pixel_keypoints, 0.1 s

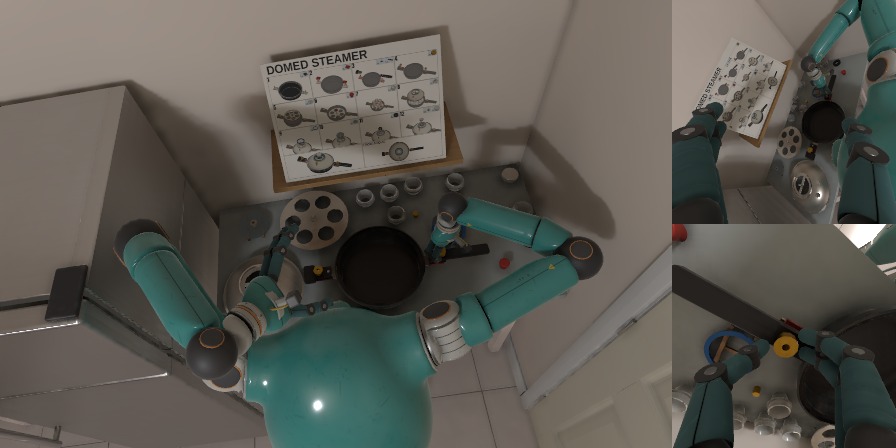R 304 76 1362, 8 51 86, -76 59 -28, 32, tips 0 -25 146, 12 24 147, -12 24 147. L -51 78 838, 53 -44 73, 45 87 21, 126, tips 0 75 145, 12 -74 147, -12 -74 147. Base. Camera 2178, -12 -52 -85

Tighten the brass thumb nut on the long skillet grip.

R607506501605529502602547498t500500499i500499500m500499500 L427622500 B500500500
